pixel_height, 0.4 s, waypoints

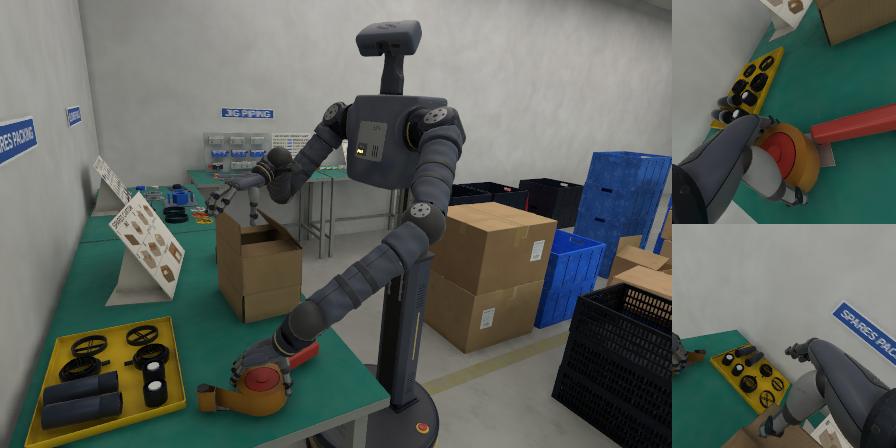R -253 296 948, -23 92 -32, -62 -39 -68, 96, tips 15 -15 121, 21 107 124, 4 109 124, -12 110 121, -28 107 100. L -125 589 683, 0 100 0, 92 0 -38, 96, tips 16 8 123, 22 -110 122, 4 -107 125, -13 -106 122, -28 -102 104. Base. Camera 625, 1 30 95, 100 -5 0

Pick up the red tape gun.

R233217329t500499500i500502499m500500500r500500500l500500500 L264380043500500500489t496463500i499526505m500518501r501510502l500499500 B500500500
